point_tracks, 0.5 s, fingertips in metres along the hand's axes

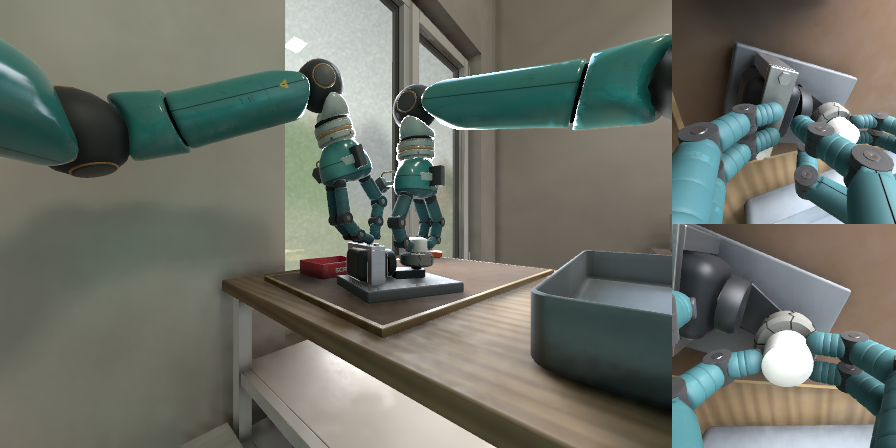R 132 43 424, 1 100 0, 72 0 70, 29, tips 0 -23 130, 12 23 131, -12 23 131. L 51 15 411, 32 94 12, 77 -33 55, 7, tips 0 14 146, 12 -9 144, -12 -10 145. Base. Head 8 0. Camera 113, 0 -100 0
0: (414.4, 176.5, 0.424)
1: (407.1, 250.2, 0.407)
2: (422.0, 248.0, 0.441)
3 thumb: (0.000, -0.023, 0.130)
4 index: (0.012, 0.023, 0.131)
5 middle: (-0.012, 0.023, 0.131)
10: (342.9, 160.1, 0.397)
11: (372.4, 229.7, 0.419)
12: (360.7, 235.5, 0.404)
13 thumb: (0.000, 0.014, 0.146)
14 index: (0.012, -0.009, 0.144)
15 middle: (-0.012, -0.010, 0.145)
base: (0.000, 0.000, 0.000)
head: (0.140, 0.002)

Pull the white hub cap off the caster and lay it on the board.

0: (414.2, 172.7, 0.426)
1: (409.8, 245.6, 0.414)
2: (419.2, 244.5, 0.436)
3 thumb: (0.000, -0.003, 0.118)
4 index: (0.012, 0.004, 0.121)
5 middle: (-0.012, 0.003, 0.121)
10: (344.9, 167.6, 0.399)
11: (376.5, 235.4, 0.423)
12: (360.4, 243.7, 0.402)
14 index: (0.012, -0.022, 0.151)
15 middle: (-0.012, -0.018, 0.149)
